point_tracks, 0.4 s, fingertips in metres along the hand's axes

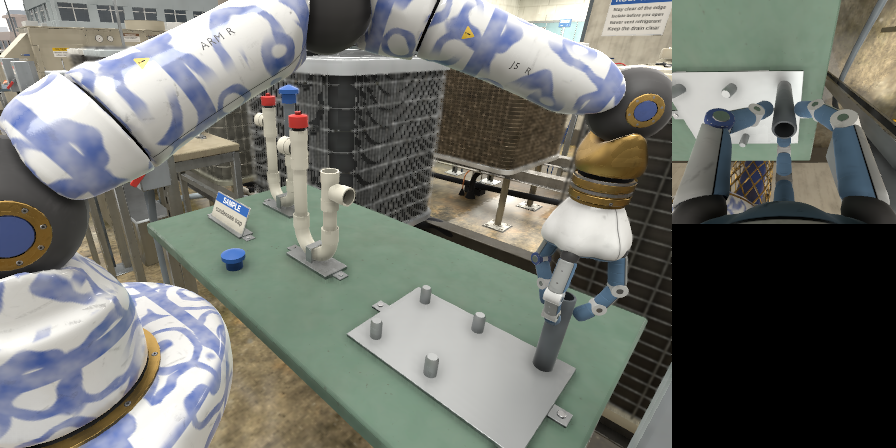R 294 107 490, -2 91 42, 21 42 -88, 30, tips 0 -23 146, 19 11 146, -21 12 146. Base. Camera 413, 1 -90 -43
0: (588.2, 221.7, 0.439)
1: (546.7, 293.9, 0.512)
2: (575.3, 317.5, 0.467)
3 thumb: (0.000, -0.023, 0.146)
4 index: (0.019, 0.011, 0.146)
5 middle: (-0.021, 0.012, 0.146)
base: (0.000, 0.000, 0.000)

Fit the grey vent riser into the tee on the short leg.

0: (591.0, 213.2, 0.434)
1: (554.5, 291.9, 0.498)
2: (571.2, 305.3, 0.472)
3 thumb: (0.000, -0.019, 0.146)
4 index: (0.015, 0.008, 0.146)
5 middle: (-0.016, 0.009, 0.146)
